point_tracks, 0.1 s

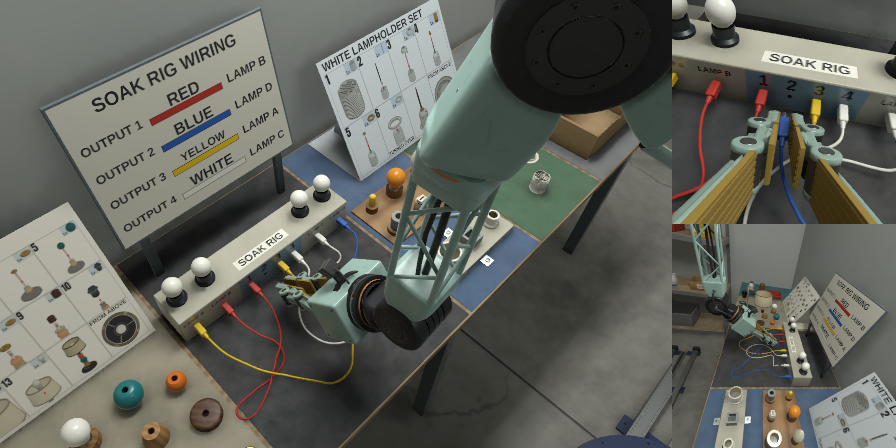R -88 125 1027, -58 1 81, 66 -57 48, 12. Base. Camera 944, 0 -63 -78
0: (324.9, 293.4, 0.930)
1: (284.2, 292.2, 1.020)
2: (295.6, 282.0, 1.035)
base: (0.000, 0.000, 0.000)

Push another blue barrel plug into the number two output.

0: (317.7, 296.4, 0.940)
1: (282.6, 290.1, 1.036)
2: (290.3, 284.0, 1.045)
